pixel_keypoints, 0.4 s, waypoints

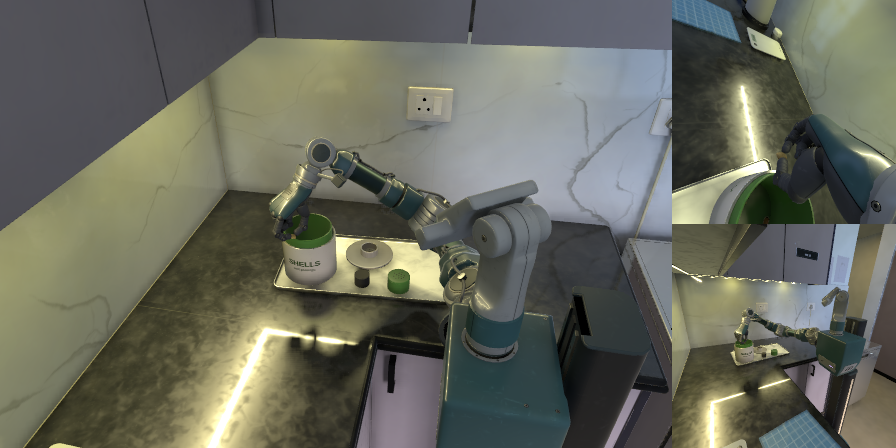R -108 34 1229, 3 82 57, -81 35 -46, 2, tips 18 34 106, 19 57 108, 7 45 64, -10 42 57, -22 41 52. Base. Camera 884, -3 -82 -56

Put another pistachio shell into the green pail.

R468456561474513556468515559t500503498i501496498m500500500r500500500l501499500 B500500500
